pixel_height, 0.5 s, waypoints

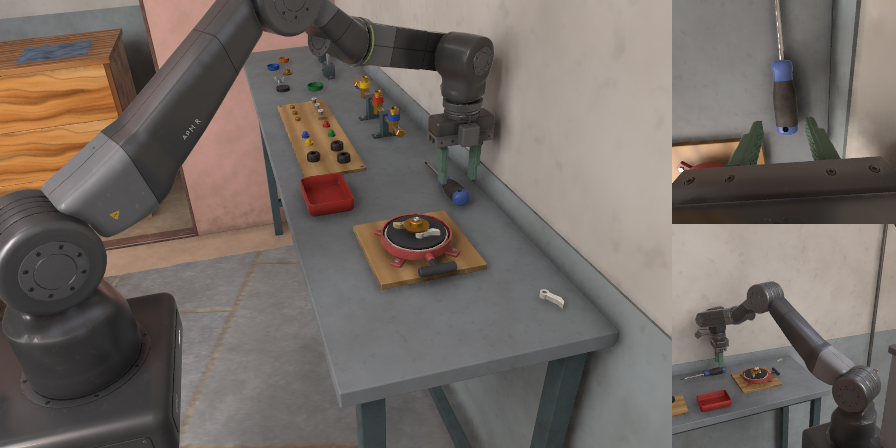R 205 482 918, 0 100 0, 98 0 22, 50. Base. Camera 542, -3 53 84, 100 6 0

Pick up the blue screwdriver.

R457187030 B500500500
